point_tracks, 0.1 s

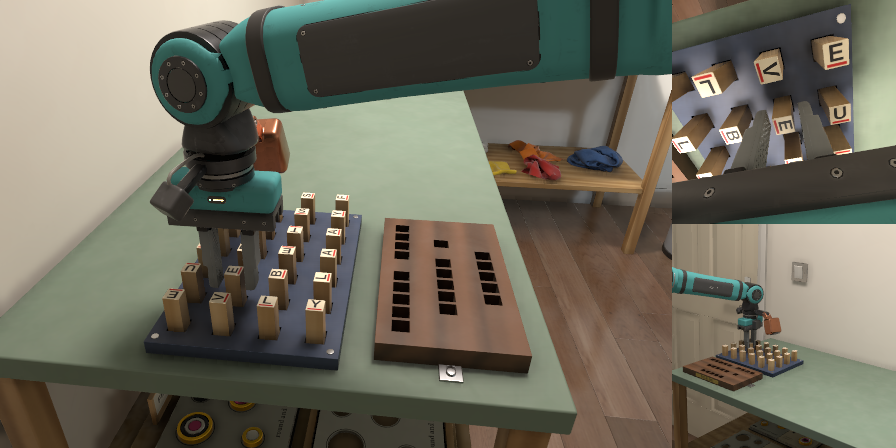R -115 58 585, 0 87 49, -99 -6 10, 30. Camera 371, 1 -87 -49
0: (221.9, 176.5, 0.526)
1: (254.5, 276.2, 0.582)
2: (211.2, 273.0, 0.587)

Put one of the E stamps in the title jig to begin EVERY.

0: (222.7, 176.9, 0.527)
1: (242.2, 275.5, 0.584)
2: (224.9, 274.2, 0.586)
